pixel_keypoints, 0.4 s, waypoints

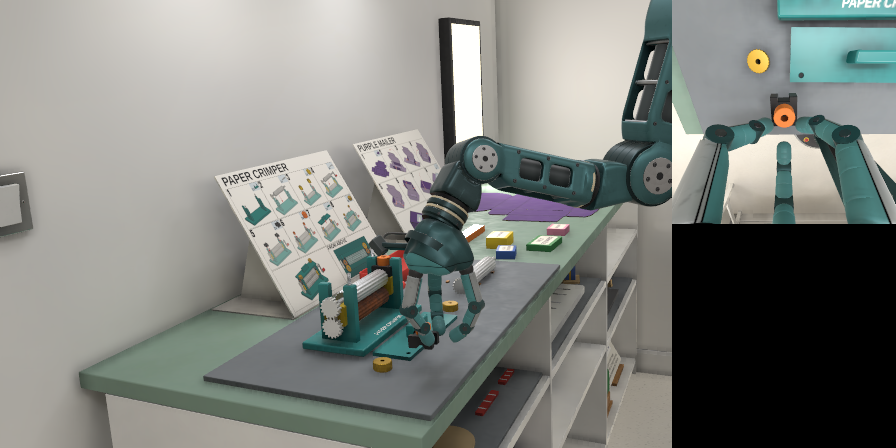R 149 151 1005, 7 98 19, 86 -16 49, 28, tips 0 -23 152, 21 12 153, -17 10 151. Base. Camera 1277, -7 -98 -19

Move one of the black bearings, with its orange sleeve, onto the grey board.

R604566504599692507616683500t500504499i494497498m500500500
